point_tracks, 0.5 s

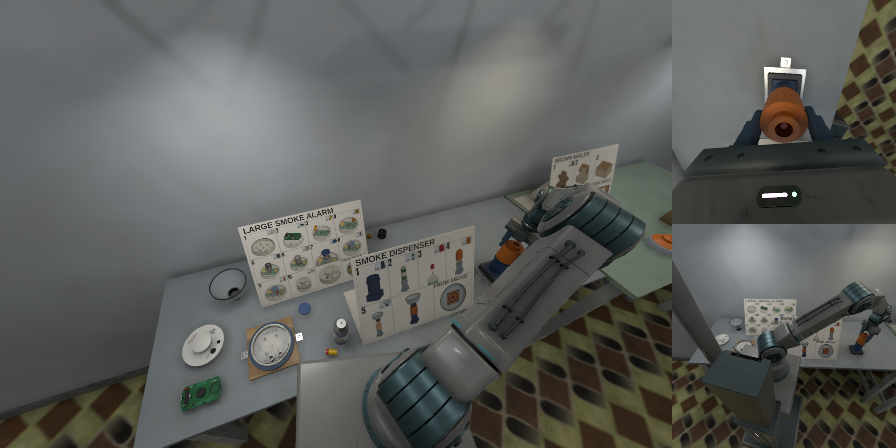R 616 90 827, 1 69 72, 45 64 -62, 59. Base. Camera 805, 0 -70 -72
0: (531.3, 225.2, 0.740)
1: (501.0, 241.0, 0.851)
2: (521.5, 257.0, 0.802)
base: (0.000, 0.000, 0.000)

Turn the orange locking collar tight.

0: (531.7, 225.6, 0.740)
1: (510.4, 241.7, 0.850)
2: (511.9, 257.0, 0.803)
